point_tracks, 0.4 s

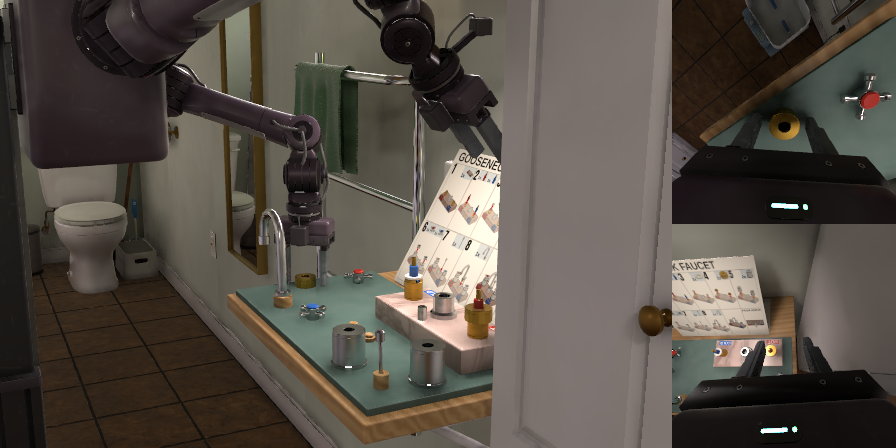R 208 -100 1154, 57 68 46, 46 21 -86, 53. L -61 107 1673, 1 97 23, 97 5 -25, 63. Base. Camera 522, -1 -97 -23
0: (442.6, 83.0, 1.098)
1: (471.4, 146.2, 1.186)
2: (504.5, 153.2, 1.122)
10: (303.3, 217.9, 1.646)
11: (324.5, 278.6, 1.663)
12: (284.2, 275.7, 1.684)
base: (0.000, 0.000, 0.000)

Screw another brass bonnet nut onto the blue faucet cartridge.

0: (442.2, 82.7, 1.098)
1: (471.1, 145.9, 1.185)
2: (504.1, 152.9, 1.122)
10: (303.4, 218.0, 1.644)
11: (316.3, 278.0, 1.667)
12: (292.0, 276.1, 1.679)
